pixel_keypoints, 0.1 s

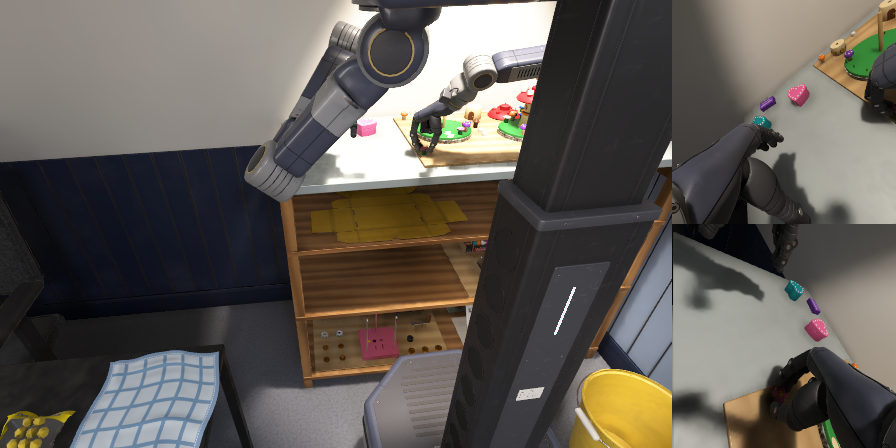R 245 -214 1050, 4 83 56, -75 -34 56, 19, tips 15 29 125, 24 63 126, 7 63 126, -10 40 66, -22 39 60. L 36 -253 971, 4 83 55, 11 54 -83, 96, tips 15 12 123, 21 -106 124, 4 -106 125, -13 -107 122, -28 -104 102. Base. Camera 1303, -3 -83 -55

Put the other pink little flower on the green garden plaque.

R591318500590384505584382496t501512496i499497499m499495498r500500498l500501497 L512278500516363500510341500
